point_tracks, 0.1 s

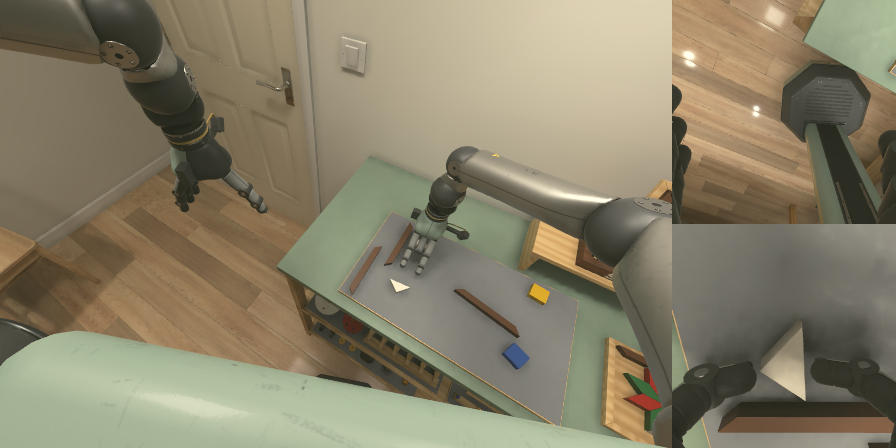R 258 57 824, -1 57 82, -48 72 -50, 33, tips 0 -26 129, 23 102 129, 0 24 131, -23 101 131. L -219 -44 532, 0 58 82, 99 14 -10, 126, tips 0 76 145, 23 -74 147, 0 -74 147, -23 -74 147. Base. Camera 731, 0 -58 -82
0: (432.3, 218.8, 0.725)
1: (423.2, 235.5, 0.837)
2: (417.5, 248.6, 0.811)
3: (0.000, -0.026, 0.129)
4: (0.023, 0.102, 0.129)
5: (0.000, 0.024, 0.131)
6: (-0.023, 0.101, 0.131)
10: (197.5, 151.9, 0.434)
11: (258.6, 205.5, 0.525)
12: (188.0, 195.6, 0.540)
13: (0.000, 0.076, 0.145)
14: (0.023, -0.074, 0.147)
15: (0.000, -0.074, 0.147)
16: (-0.023, -0.074, 0.147)
base: (0.000, 0.000, 0.000)

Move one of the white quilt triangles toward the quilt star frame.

0: (432.3, 218.8, 0.725)
1: (422.8, 236.4, 0.835)
2: (418.0, 247.6, 0.813)
3: (0.000, -0.022, 0.129)
4: (0.023, 0.102, 0.130)
5: (0.000, 0.019, 0.131)
6: (-0.023, 0.103, 0.129)
10: (197.4, 151.9, 0.434)
11: (258.6, 205.5, 0.525)
12: (187.9, 195.6, 0.540)
